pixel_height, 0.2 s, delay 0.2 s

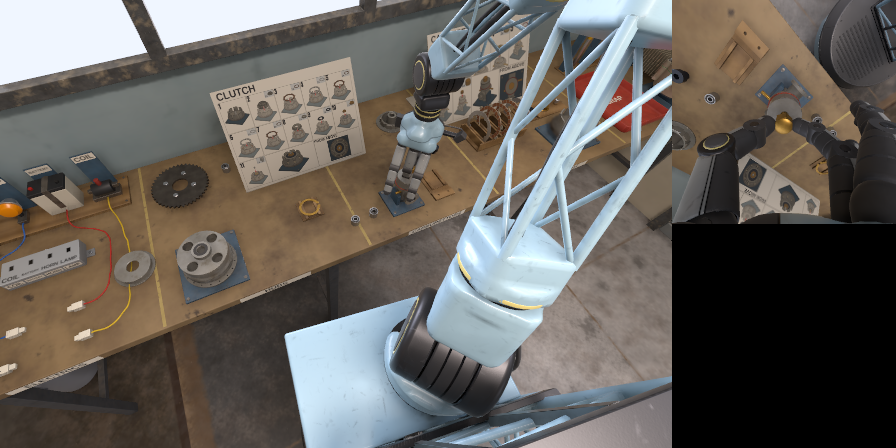R 204 680 614, -1 100 1, -41 1 -91, 20, tips 0 -23 175, 30 95 176, 0 20 177, -30 101 174. Camera 835, 0 85 53, 100 0 0

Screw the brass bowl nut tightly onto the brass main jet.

R409167146500500500485t500506498i500500500m500491497r500500500
